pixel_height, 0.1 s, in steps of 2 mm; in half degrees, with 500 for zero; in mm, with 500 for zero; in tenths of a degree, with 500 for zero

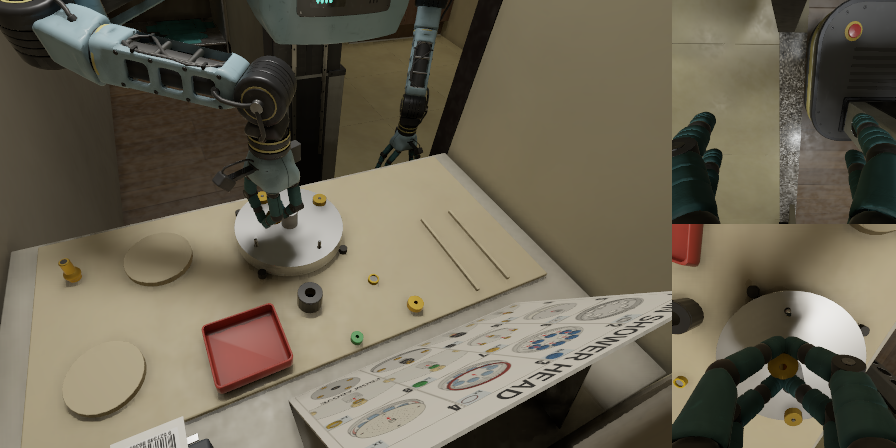R -68 461 449, 0 100 -1, -69 1 72, 0, tips 19 -5 131, 19 7 131, -19 5 130, -19 -7 130. L 274 780 1021, 0 100 0, -91 0 -41, 112, tips 19 66 131, 19 -66 131, -19 -66 131, -19 66 131. Base. Camera 1358, 6 73 68, 100 -8 0

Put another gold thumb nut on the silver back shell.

R265217442500487501501t500506498i500490495m500493497r500507497 L397164289 B500500500
